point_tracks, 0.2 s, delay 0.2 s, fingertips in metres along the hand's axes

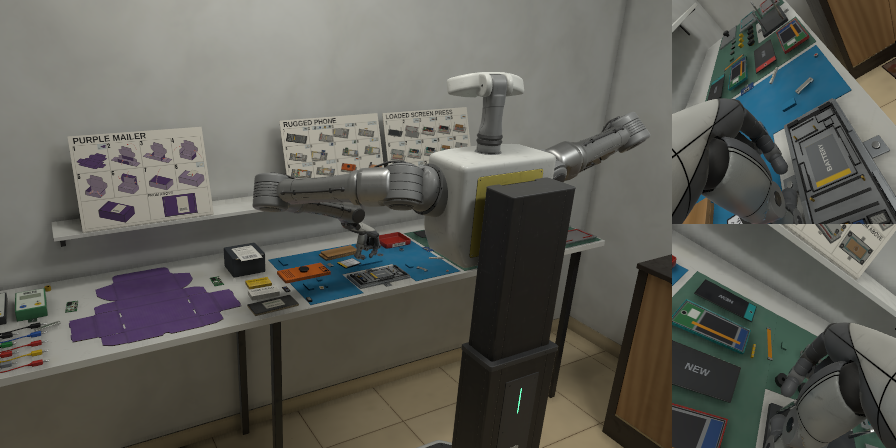R 618 -22 2178, -2 94 35, -22 -35 91, 10, tips 17 32 122, 18 69 124, 7 47 80, -10 44 71. L 108 118 2025, -2 94 35, -81 19 -55, 7, tips 17 -34 122, 19 -67 124, 7 -47 80, -11 -43 71. Base. Camera 896, 2 -93 -35
0: (502.5, 186.8, 2.136)
1: (500.6, 218.6, 2.164)
2: (496.8, 215.9, 2.192)
3 thumb: (0.017, 0.032, 0.122)
4 index: (0.018, 0.069, 0.124)
5 middle: (0.007, 0.047, 0.080)
6 ring: (-0.010, 0.044, 0.071)
10: (367.0, 224.7, 1.984)
11: (362.6, 257.5, 2.018)
12: (368.6, 255.8, 2.033)
13 thumb: (0.017, -0.034, 0.122)
14 index: (0.019, -0.067, 0.124)
15 middle: (0.007, -0.047, 0.080)
16 ring: (-0.011, -0.043, 0.071)
base: (0.000, 0.000, 0.000)

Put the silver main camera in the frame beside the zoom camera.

0: (502.6, 186.9, 2.136)
1: (500.6, 218.7, 2.165)
2: (496.8, 216.0, 2.192)
3 thumb: (0.016, 0.032, 0.122)
5 middle: (0.006, 0.047, 0.081)
6 ring: (-0.011, 0.043, 0.072)
10: (382.4, 215.1, 2.072)
11: (378.1, 246.7, 2.107)
12: (383.5, 244.9, 2.123)
14 index: (0.018, -0.068, 0.124)
15 middle: (0.006, -0.047, 0.079)
